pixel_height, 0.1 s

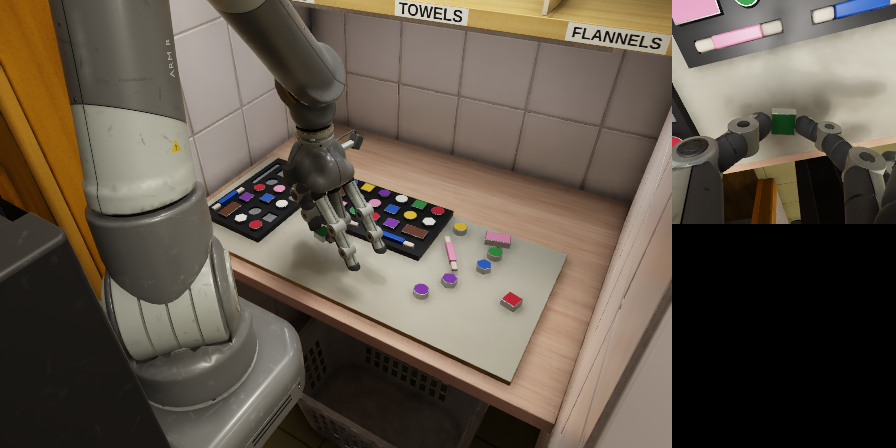R -48 570 704, 1 100 -1, 65 -2 -76, 22, tips 0 -24 176, 30 114 165, 0 21 178, -30 114 165. Camera 647, -3 63 78, 100 4 0

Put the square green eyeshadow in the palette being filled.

R302215075501491501485t500503499i500501499m500496499r500501499
